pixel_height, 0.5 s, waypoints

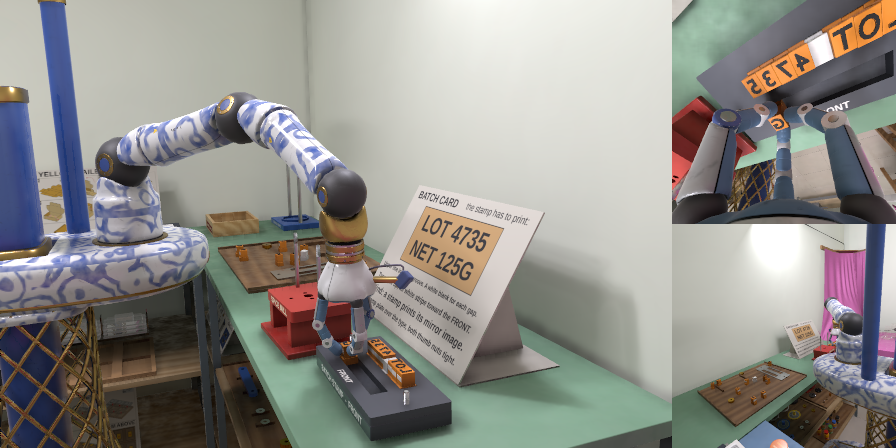R 11 364 865, 2 100 6, -64 6 -77, 14, tips 0 -18 147, 7 5 142, -17 9 147. Base. Camera 422, -1 18 98, 100 3 0

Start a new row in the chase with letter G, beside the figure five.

R349348054500500500486t500508497i499499500m511490493 B500500500
